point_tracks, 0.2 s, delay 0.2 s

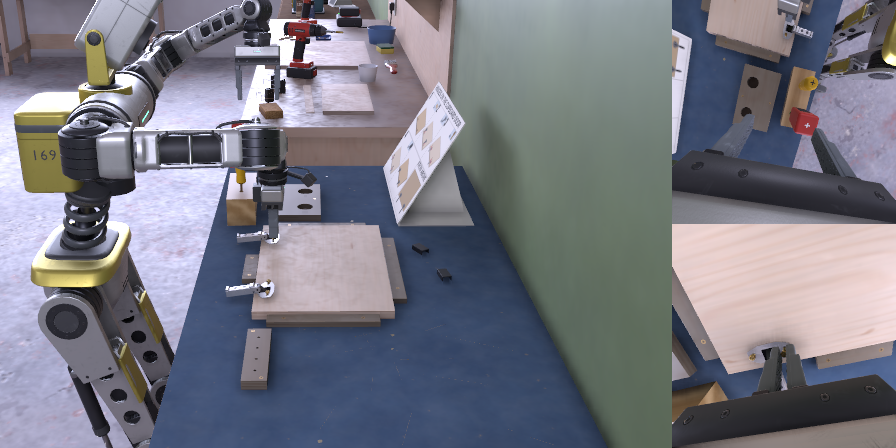R -142 16 1846, -1 92 39, 2 39 -92, 8. L -193 -321 2009, 0 98 19, -100 2 -7, 80. Base. Camera 1647, 1 -92 -40
0: (272.0, 180.8, 1.799)
1: (273.2, 227.6, 1.859)
2: (272.5, 232.5, 1.833)
10: (256.4, 45.0, 1.987)
11: (237.3, 94.3, 2.006)
12: (277.6, 94.1, 2.012)
base: (0.000, 0.000, 0.000)

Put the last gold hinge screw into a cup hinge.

0: (272.0, 185.4, 1.802)
1: (273.2, 232.6, 1.859)
2: (272.7, 236.2, 1.840)
10: (256.2, 45.1, 1.987)
11: (237.1, 94.4, 2.006)
12: (277.4, 94.2, 2.012)
